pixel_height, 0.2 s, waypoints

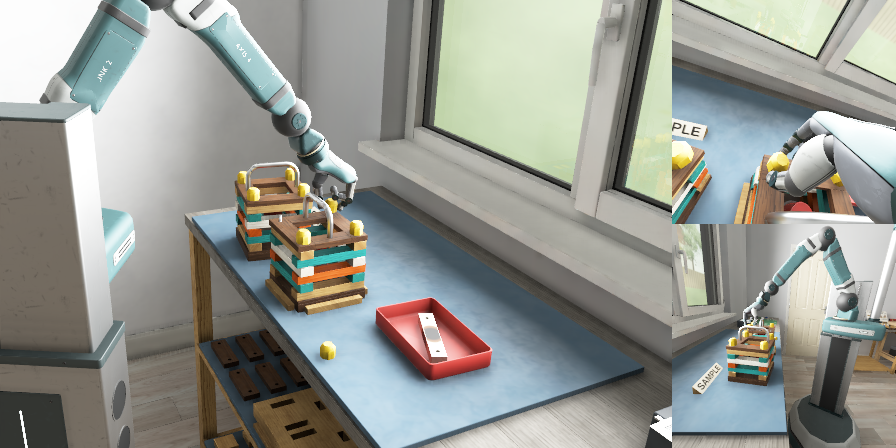R 7 537 1405, -14 96 26, 99 12 10, 14, tips 14 26 124, 15 65 125, 7 44 73. Base. Camera 714, 1 38 92, 100 -3 0

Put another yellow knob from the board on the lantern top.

R331203178476459493505t501496500i500503500m500500500
